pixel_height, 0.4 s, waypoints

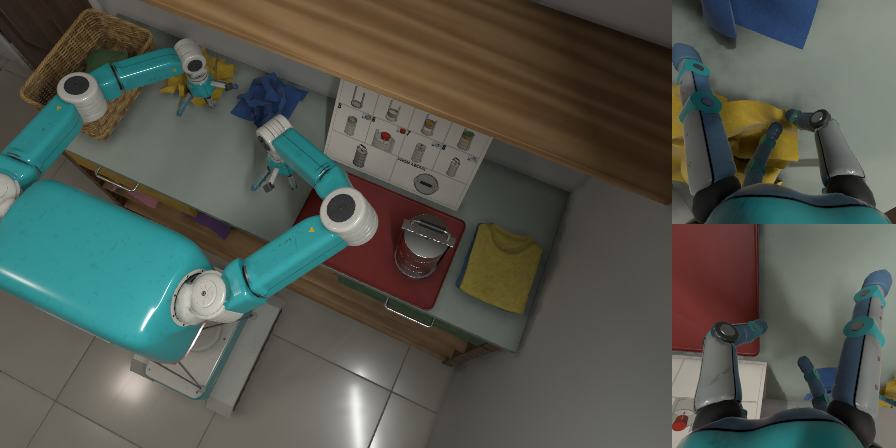R -137 1201 577, 1 100 1, -44 0 90, 52, tips 0 -33 123, 92 0 112, 0 33 123, -96 0 109. L -396 1318 881, -1 100 0, 51 0 -86, 9, tips 0 11 123, 94 0 110, 0 -12 123, -96 0 109. Base. Camera 1330, 0 94 34, 100 0 0

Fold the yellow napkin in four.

R286174129500500500499t500500500i504500496m500500500r500500500 L208102008500500500491t500492500i503500497m500508500r500500500
